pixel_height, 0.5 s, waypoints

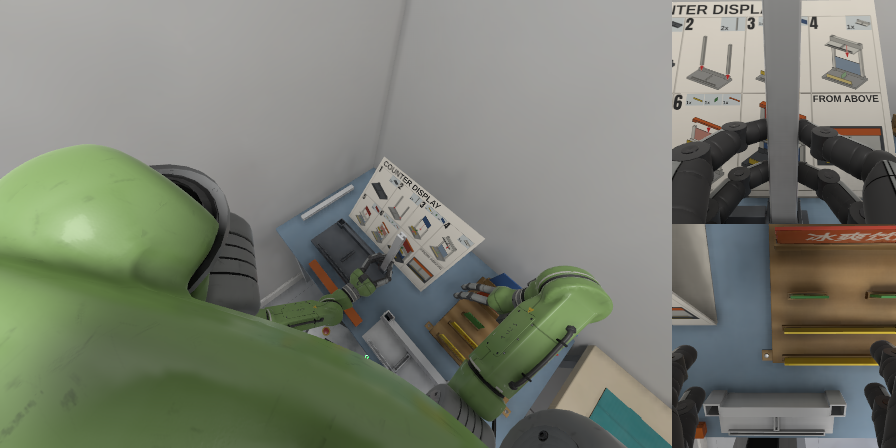R 401 644 88, 0 100 2, 63 1 -78, 126, tips 18 -74 147, 18 74 147, -18 74 147, -18 -74 147. L 177 750 268, 78 0 63, 63 3 -78, 13, tips 19 14 145, 18 -16 145, -18 -14 145, -18 15 145. Base. Camera 843, 0 87 49, 100 0 0

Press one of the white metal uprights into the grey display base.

R484312199 L386261095500500500494t500501500i500500500m500500500r500500500 B500500500
